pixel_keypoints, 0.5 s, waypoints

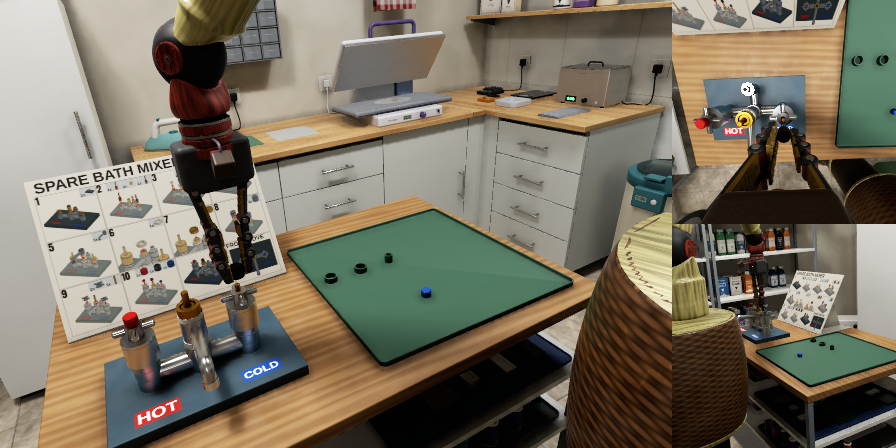R -145 54 616, 8 90 43, 88 -27 39, 20. Base. Camera 486, -7 -90 -42

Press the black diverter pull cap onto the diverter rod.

R322449470333574475354564469 B500500500
